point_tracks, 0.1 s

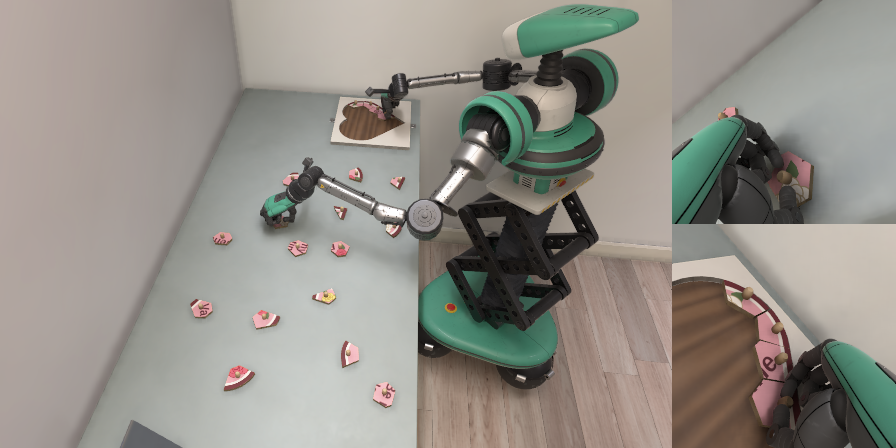R 191 -413 1996, 2 69 73, -15 -72 68, 1, tips 18 34 106, 19 56 108, 7 44 66, -10 42 59, -22 41 54. L -172 -5 1588, 0 70 71, 100 4 -3, 10, tips 17 -29 107, 18 -65 107, 7 -43 74, -10 -40 66, -22 -39 60. Base. Camera 1942, 0 -71 -70
0: (386.9, 87.4, 1.909)
1: (385.7, 116.5, 1.989)
2: (384.5, 113.3, 2.003)
3: (0.018, 0.034, 0.106)
4: (0.019, 0.056, 0.108)
5: (0.007, 0.044, 0.066)
6: (-0.010, 0.042, 0.059)
7: (-0.022, 0.041, 0.054)
10: (275.3, 192.1, 1.502)
11: (283.3, 221.7, 1.587)
12: (273.5, 221.3, 1.588)
13: (0.017, -0.029, 0.107)
14: (0.018, -0.065, 0.107)
15: (0.007, -0.043, 0.074)
16: (-0.010, -0.040, 0.066)
17: (-0.022, -0.039, 0.060)
base: (0.000, 0.000, 0.000)

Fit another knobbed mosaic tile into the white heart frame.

0: (386.9, 87.5, 1.909)
1: (385.6, 116.5, 1.990)
2: (384.5, 113.5, 2.003)
3: (0.019, 0.037, 0.105)
4: (0.019, 0.053, 0.106)
6: (-0.010, 0.041, 0.059)
7: (-0.021, 0.041, 0.054)
10: (275.4, 192.0, 1.503)
11: (283.2, 221.7, 1.587)
12: (273.7, 221.3, 1.588)
13: (0.017, -0.031, 0.107)
14: (0.018, -0.064, 0.108)
16: (-0.010, -0.041, 0.065)
17: (-0.021, -0.039, 0.060)
